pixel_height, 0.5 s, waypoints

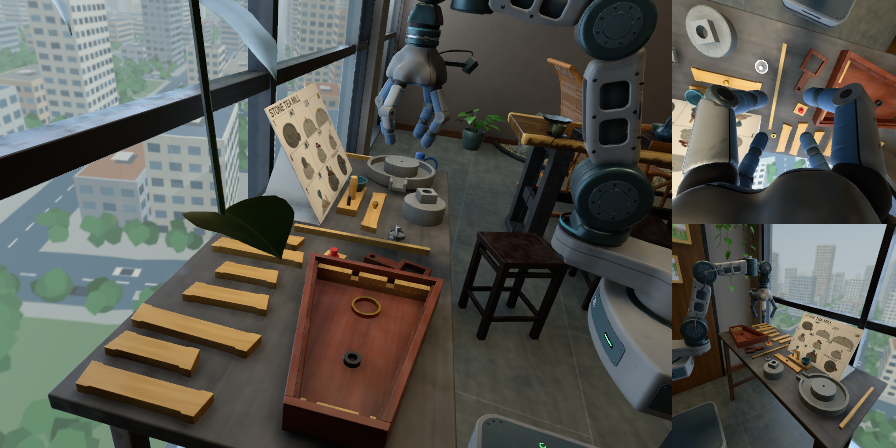R 160 208 815, 1 100 0, -70 0 -71, 71, tips 0 -42 158, 47 0 158, 0 47 158, -47 0 158. Base. Camera 482, 5 46 89, 100 -10 0

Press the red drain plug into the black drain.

R360190160500525501459t500518499i476500499m500476499r524500499
